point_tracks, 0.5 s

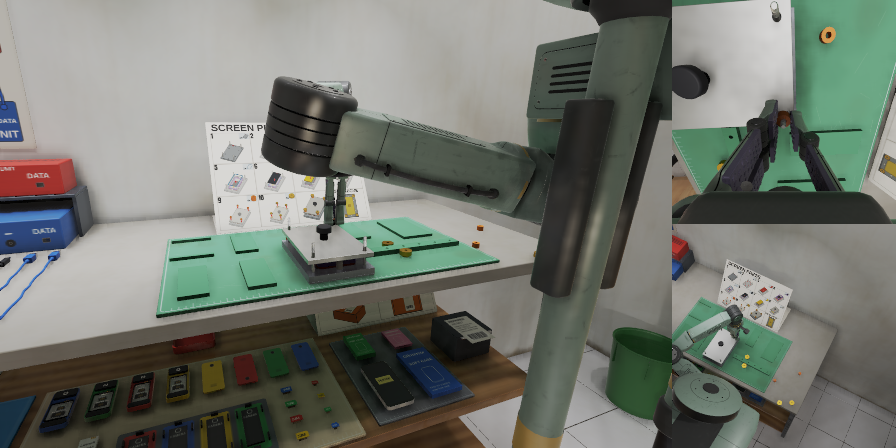R -8 -18 814, -1 96 27, -30 -27 92, 14. Base. Camera 284, 1 -96 -28
0: (331.9, 160.0, 0.781)
1: (333.6, 216.6, 0.798)
2: (329.2, 212.9, 0.829)
base: (0.000, 0.000, 0.000)

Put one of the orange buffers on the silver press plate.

0: (331.9, 161.3, 0.782)
1: (334.4, 218.5, 0.794)
2: (328.4, 213.4, 0.836)
